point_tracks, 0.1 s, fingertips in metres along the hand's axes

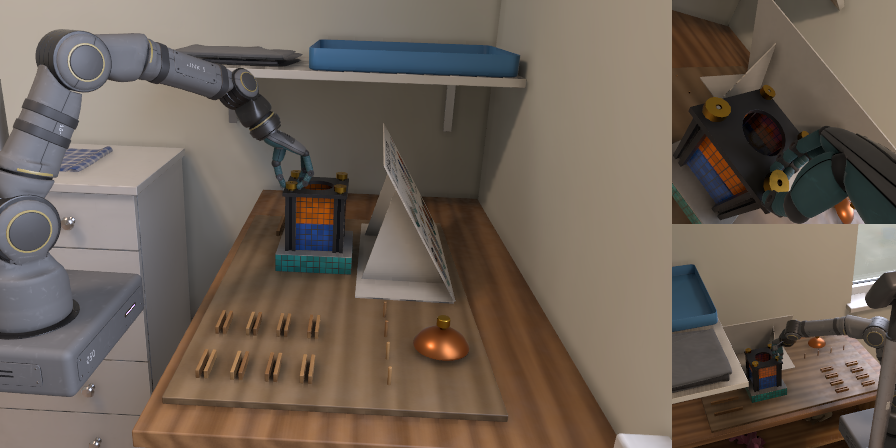R -91 -84 1245, -4 94 35, 99 1 10, 18, tips 12 24 104, 20 53 106, 5 55 105. Base. Camera 1344, 3 -94 -34
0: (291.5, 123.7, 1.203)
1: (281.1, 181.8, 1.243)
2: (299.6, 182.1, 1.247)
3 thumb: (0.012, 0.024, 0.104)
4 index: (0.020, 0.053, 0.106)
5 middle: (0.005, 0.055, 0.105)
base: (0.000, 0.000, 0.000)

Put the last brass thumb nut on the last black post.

0: (291.3, 123.9, 1.204)
1: (285.8, 181.6, 1.249)
2: (295.7, 183.2, 1.239)
3 thumb: (0.014, 0.033, 0.101)
4 index: (0.019, 0.047, 0.104)
5 middle: (0.005, 0.048, 0.103)
